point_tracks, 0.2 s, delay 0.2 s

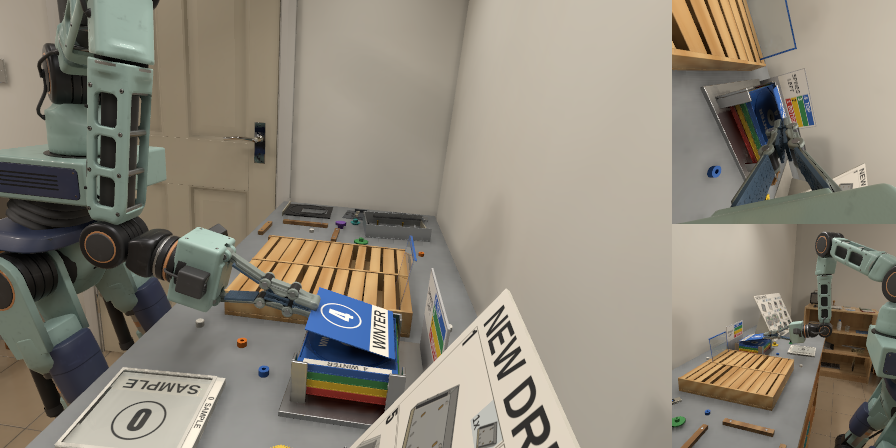R -43 111 559, 95 32 -2, 29 -90 -31, 0. Base. Camera 1178, 7 -95 -29
0: (222.5, 275.1, 0.561)
1: (302.0, 308.9, 0.562)
2: (305.9, 296.6, 0.555)
base: (0.000, 0.000, 0.000)

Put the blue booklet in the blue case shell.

0: (223.4, 287.2, 0.566)
1: (302.0, 322.0, 0.567)
2: (307.4, 303.7, 0.558)
